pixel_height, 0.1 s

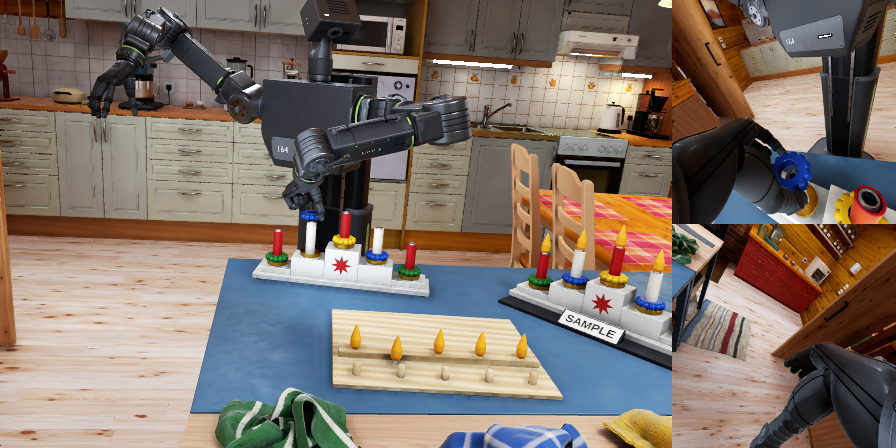R -482 144 1354, 0 100 0, -42 0 -91, 81, tips 13 -10 103, 18 89 104, 3 90 105, -11 90 102, -24 88 86. L -32 325 1265, 31 91 27, 67 0 -74, 31, tips 13 -9 104, 12 -69 105, 5 -37 53, -9 -35 47, -18 -35 43. Base. Camera 480, 2 26 96, 100 -7 0

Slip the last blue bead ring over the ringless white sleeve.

R118112336 L311214150501500498485t500491499i501509499r500500500l500500500 B500500500
